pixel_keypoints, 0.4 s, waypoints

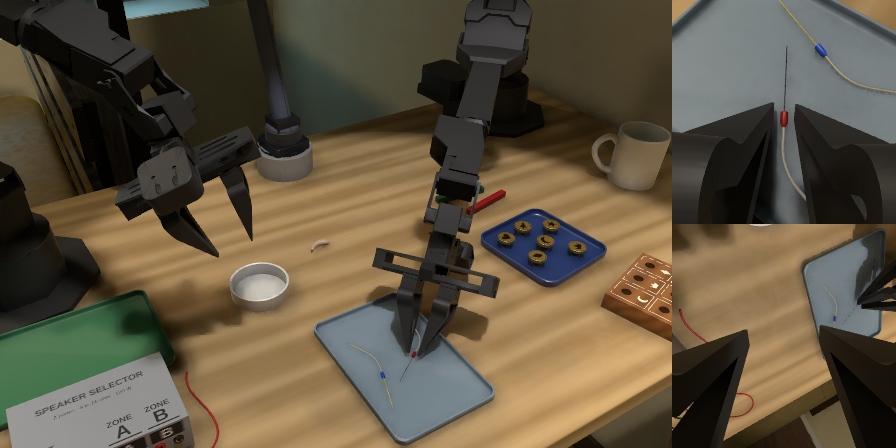R -116 18 679, 39 79 48, 90 -44 -1, 40. L 97 145 750, -25 96 -7, -90 -21 39, 12. Camera 570, 0 -81 -58

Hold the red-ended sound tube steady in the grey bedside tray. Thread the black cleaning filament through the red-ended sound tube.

R338385500 L604523494565659498595673494
